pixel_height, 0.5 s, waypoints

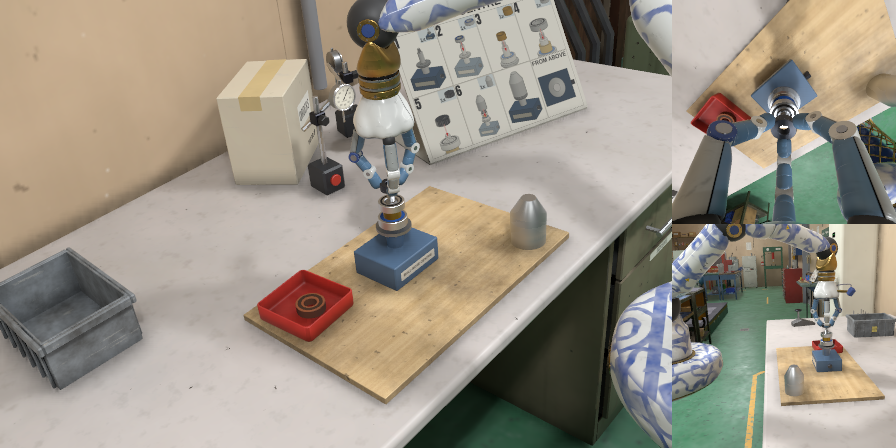R 13 561 1001, 0 100 0, 92 0 -39, 24, tips 0 -20 146, 17 10 146, -17 10 146. Base. Camera 736, -7 53 85, 99 12 0

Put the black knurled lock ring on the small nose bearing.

R389184169500500500485t500510496i489494495m511491494 B500500500
